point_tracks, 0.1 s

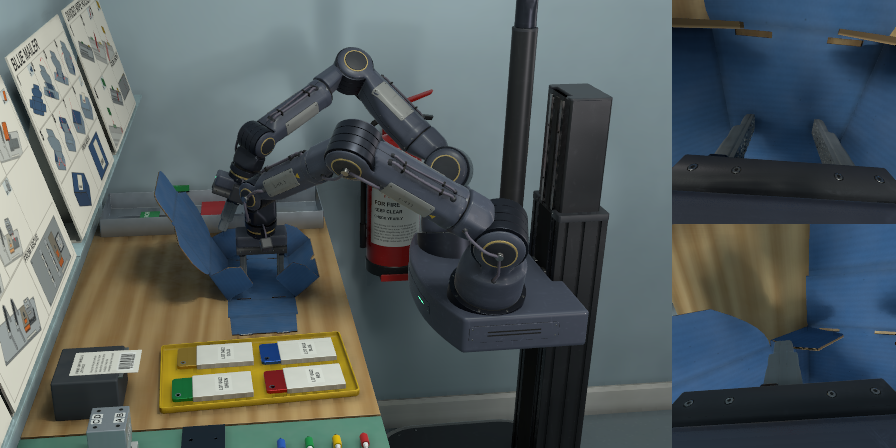R -264 2 2067, -38 88 30, 92 31 25, 0. L -167 116 1991, -3 83 55, -99 4 -11, 68. Base. Camera 1641, 0 -93 -37
0: (240.2, 178.5, 2.032)
1: (218.6, 222.7, 2.065)
2: (226.7, 225.3, 2.070)
10: (260.1, 230.2, 1.924)
11: (241.7, 274.9, 1.986)
12: (280.5, 273.1, 1.996)
base: (0.000, 0.000, 0.000)

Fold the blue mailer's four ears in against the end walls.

0: (252.8, 182.7, 2.039)
1: (229.2, 225.8, 2.071)
2: (237.1, 228.7, 2.077)
10: (260.6, 235.5, 1.929)
11: (242.3, 280.1, 1.990)
12: (281.3, 278.1, 2.000)
